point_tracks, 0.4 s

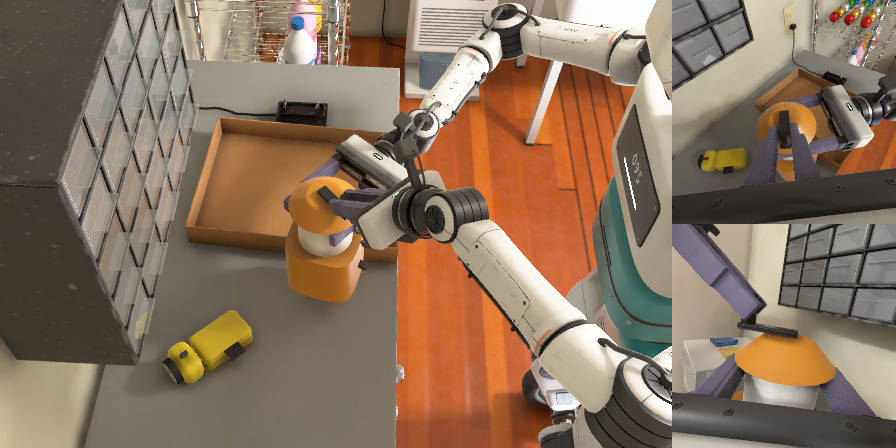R -35 -7 1226, -68 58 -44, -73 -55 40, 88. L 14 -32 1159, -51 -8 86, 75 -53 39, 18. Camera 1215, 0 -60 -80
0: (363.5, 175.8, 1.278)
1: (337.8, 237.7, 1.204)
2: (288.3, 199.8, 1.248)
10: (390.3, 206.8, 1.056)
11: (353.9, 195.0, 1.167)
12: (334.9, 208.3, 1.152)

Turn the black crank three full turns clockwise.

0: (363.5, 174.3, 1.278)
1: (335.2, 234.2, 1.206)
2: (290.4, 199.9, 1.246)
10: (340.6, 200.3, 1.061)
11: (308.3, 190.1, 1.171)
12: (289.7, 202.6, 1.156)
